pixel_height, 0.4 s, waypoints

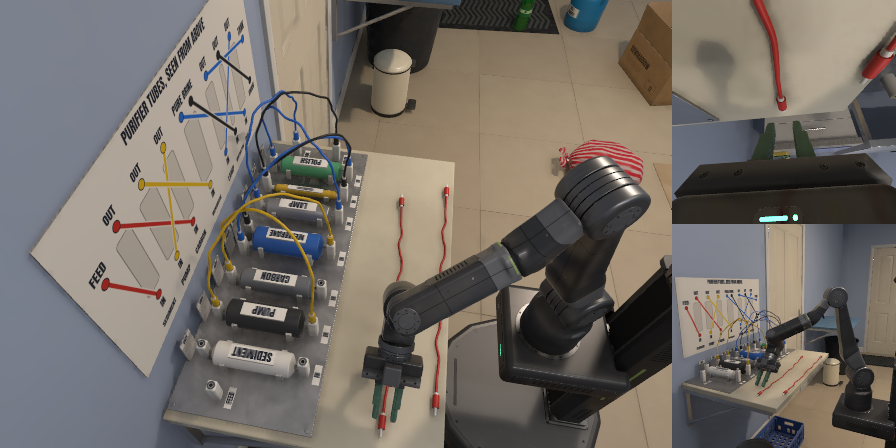R 92 944 260, -14 71 -69, 98 0 -20, 25. Base. Camera 999, 0 79 61, 100 0 0

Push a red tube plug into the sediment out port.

R383417019499499500500
